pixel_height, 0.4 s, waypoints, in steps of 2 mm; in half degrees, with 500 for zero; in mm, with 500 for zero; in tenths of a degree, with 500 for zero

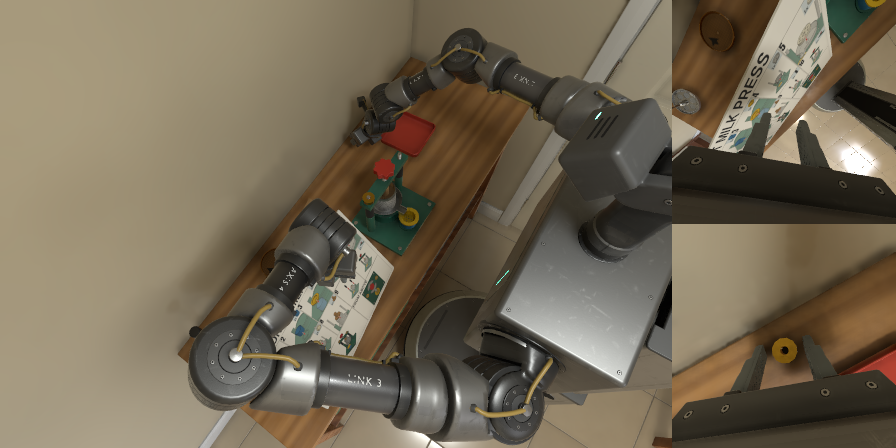R -48 1133 826, -31 87 39, 79 0 62, 50. L -104 861 263, 0 100 0, 99 0 -13, 35. Base. Camera 1993, -10 91 41, 99 11 0

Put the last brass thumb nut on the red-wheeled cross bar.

R360136429500500500475 L333275566500500500500 B500500500
